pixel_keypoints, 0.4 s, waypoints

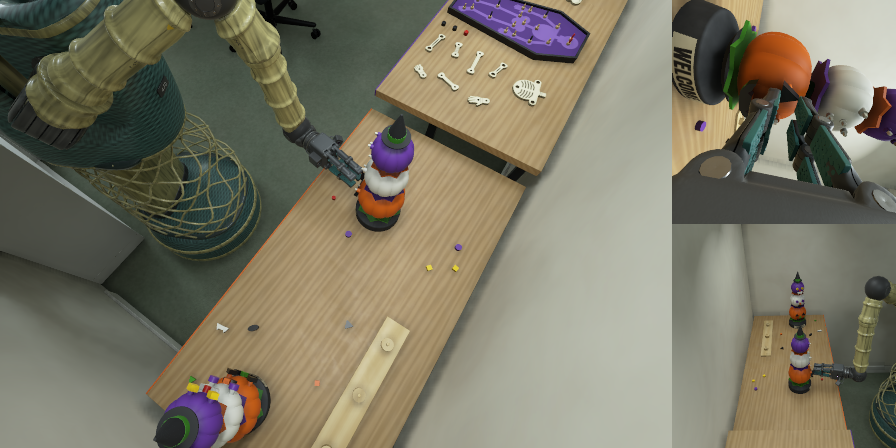R 48 -138 940, 71 64 -28, 0 -40 -92, 20. Base. Camera 947, -1 -38 -92

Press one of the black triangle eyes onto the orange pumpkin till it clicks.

R486389499515433506516418491 B500500500
